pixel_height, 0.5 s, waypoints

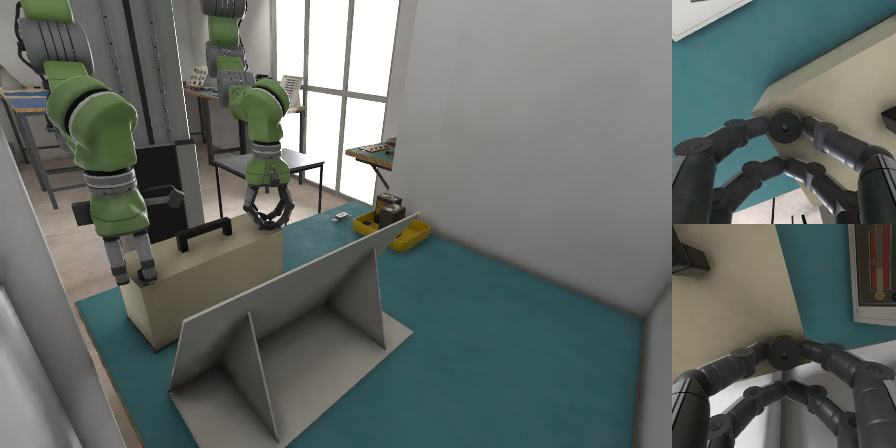R -310 335 439, 0 100 0, 57 0 -82, 22, tips 18 -18 146, 18 20 146, -18 7 143, -18 -6 142. L -133 334 667, 0 100 -1, -94 0 -33, 22, tips 19 19 147, 18 -19 146, -18 -6 143, -18 7 142. Base. Camera 494, 3 45 89, 100 -7 0

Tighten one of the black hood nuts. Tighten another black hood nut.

R134271159500530500485t501524489i499466483m500481489r500519489 L270219159501530500485t499475487i501532484m500518489r500481489 B500500500
